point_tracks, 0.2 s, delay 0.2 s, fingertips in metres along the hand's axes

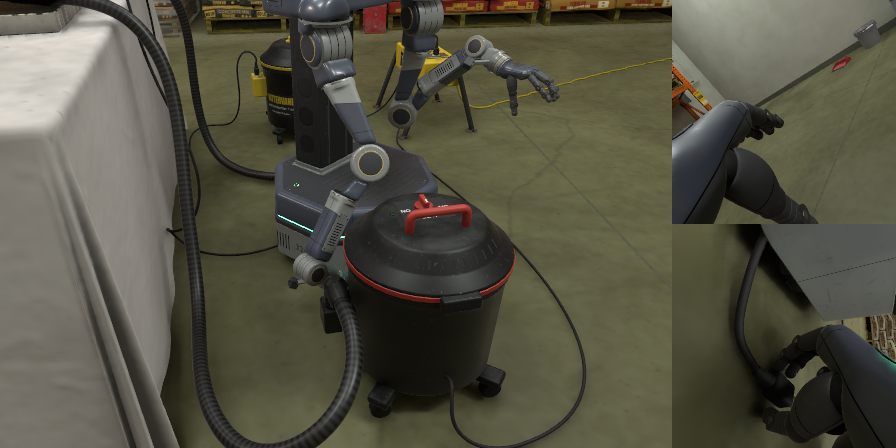R 70 228 1527, 50 82 30, 38 -51 77, 40, tips 15 19 124, 24 74 126, 7 74 125, -10 40 66, -21 39 60. L 536 -326 1502, 34 94 5, -53 15 83, 96, tips 15 12 123, 21 -106 124, 4 -106 125, -13 -107 122, -28 -104 102. Camera 1015, -1 -85 -52
0: (338.7, 270.8, 1.491)
1: (356.2, 311.8, 1.503)
2: (363.7, 298.2, 1.550)
3 thumb: (0.015, 0.019, 0.124)
4 index: (0.024, 0.074, 0.126)
5 middle: (0.007, 0.074, 0.125)
6 ring: (-0.010, 0.040, 0.066)
7 little: (-0.021, 0.039, 0.060)
10: (516.5, 62.1, 1.496)
11: (513.6, 110.6, 1.550)
12: (548.8, 96.7, 1.454)
13 thumb: (0.015, 0.012, 0.123)
14 index: (0.021, -0.106, 0.124)
15 middle: (0.004, -0.106, 0.125)
16 ring: (-0.013, -0.107, 0.122)
17 little: (-0.028, -0.104, 0.102)

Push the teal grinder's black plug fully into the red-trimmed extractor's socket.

0: (338.8, 270.8, 1.491)
1: (357.2, 310.1, 1.509)
2: (362.8, 299.9, 1.544)
3 thumb: (0.015, 0.026, 0.124)
4 index: (0.024, 0.063, 0.125)
5 middle: (0.007, 0.066, 0.125)
7 little: (-0.021, 0.039, 0.059)
10: (516.4, 62.1, 1.495)
11: (513.5, 110.6, 1.550)
12: (548.7, 96.7, 1.453)
